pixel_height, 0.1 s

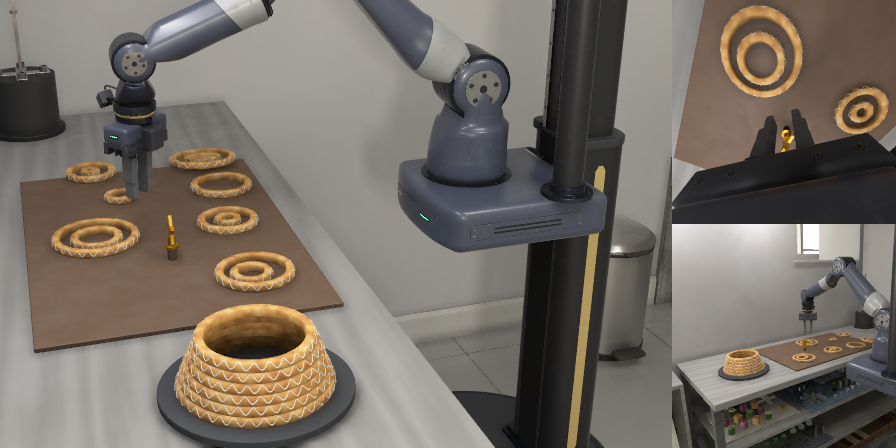R -334 608 1584, -4 100 2, 46 0 89, 24. Base. Camera 725, 0 39 92, 100 0 0

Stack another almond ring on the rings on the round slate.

R123187098499501498500 B500500500
